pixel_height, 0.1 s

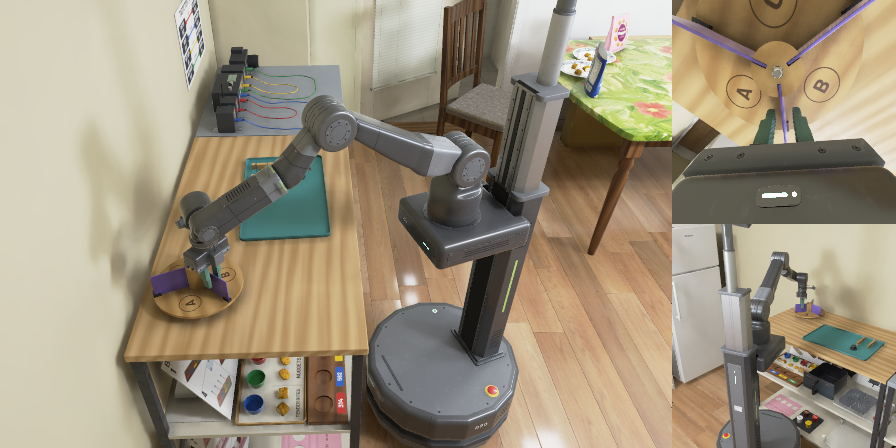R -323 1007 1019, 1 100 -1, 58 0 82, 24. Base. Camera 1089, 0 63 78, 100 0 0

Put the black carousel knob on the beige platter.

R211274100500500500500 B500500500
